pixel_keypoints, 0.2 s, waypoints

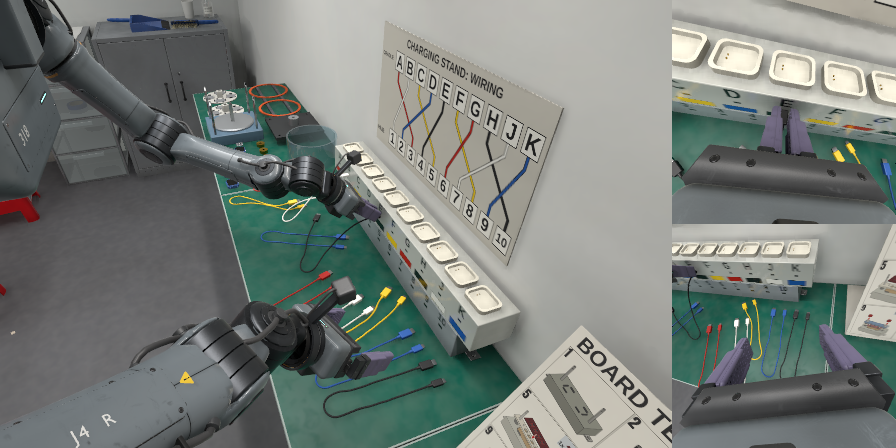R 33 171 621, 58 20 79, 65 47 -60, 94. L 87 -27 993, 71 34 61, 35 58 -74, 12. Base. Camera 713, 1 -79 -61

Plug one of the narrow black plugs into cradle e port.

R471671500 L499452499539491492530473506 B500500500
